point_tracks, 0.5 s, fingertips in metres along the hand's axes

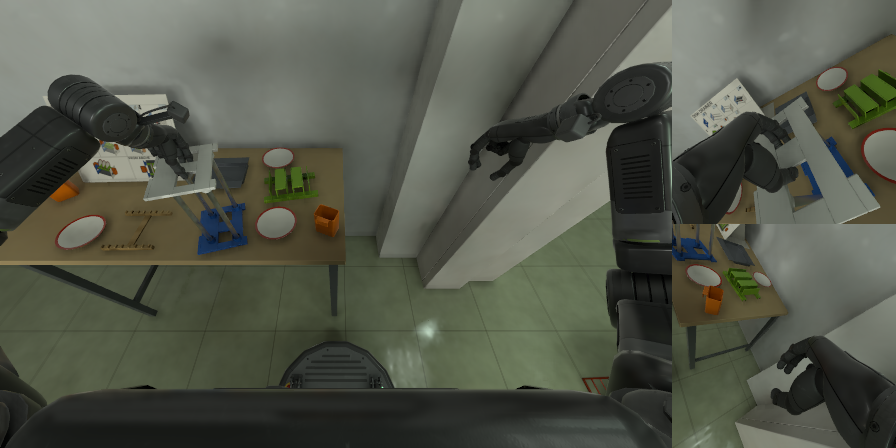R 338 -124 505, 0 59 81, -57 -66 49, 30, tips 15 24 124, 23 69 125, 7 69 125, -10 40 66, -21 39 60. L -377 -142 558, 0 59 81, 27 78 -57, 34, tips 15 -21 124, 24 -70 126, 5 -70 125, -10 -43 56, -22 -41 51. Base. Head 0 52. Camera 629, 0 -59 -81
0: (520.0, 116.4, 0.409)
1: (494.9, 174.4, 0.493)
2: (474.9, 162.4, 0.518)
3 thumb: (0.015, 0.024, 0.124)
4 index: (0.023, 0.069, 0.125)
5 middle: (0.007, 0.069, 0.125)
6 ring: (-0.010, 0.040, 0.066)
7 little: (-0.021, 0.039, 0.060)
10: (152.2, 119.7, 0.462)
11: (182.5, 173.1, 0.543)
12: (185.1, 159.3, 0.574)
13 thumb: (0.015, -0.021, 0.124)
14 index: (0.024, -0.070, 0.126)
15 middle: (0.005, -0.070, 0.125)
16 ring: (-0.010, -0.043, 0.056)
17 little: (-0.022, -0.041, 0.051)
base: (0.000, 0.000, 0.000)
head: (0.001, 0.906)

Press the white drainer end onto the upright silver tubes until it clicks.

0: (520.3, 116.5, 0.409)
1: (495.2, 174.6, 0.493)
2: (475.1, 162.5, 0.518)
5 middle: (0.007, 0.070, 0.125)
6 ring: (-0.010, 0.040, 0.065)
10: (156.7, 125.5, 0.471)
11: (185.8, 178.3, 0.550)
12: (188.0, 162.3, 0.586)
13 thumb: (0.015, -0.015, 0.124)
14 index: (0.024, -0.077, 0.125)
15 middle: (0.004, -0.077, 0.125)
16 ring: (-0.010, -0.042, 0.057)
17 little: (-0.021, -0.041, 0.052)
head: (-0.001, 0.904)
